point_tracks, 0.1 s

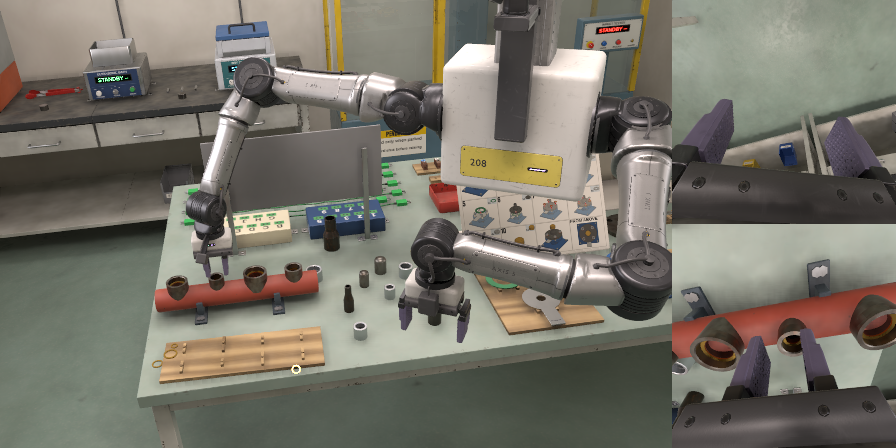R -301 113 1671, 6 87 50, -99 11 -9, 34. L 180 186 1214, 6 87 50, 91 16 -38, 94. Base. Camera 1045, -6 -87 -50
0: (208.7, 226.6, 1.612)
1: (226.6, 266.3, 1.674)
2: (205.2, 268.8, 1.669)
10: (434.1, 269.9, 1.154)
11: (463.6, 331.1, 1.192)
12: (403.4, 317.7, 1.235)
base: (0.000, 0.000, 0.000)

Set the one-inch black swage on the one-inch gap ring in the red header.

0: (218.1, 218.7, 1.575)
1: (236.2, 259.6, 1.637)
2: (214.4, 262.3, 1.632)
10: (434.3, 269.8, 1.154)
11: (463.8, 330.9, 1.192)
12: (403.6, 317.6, 1.235)
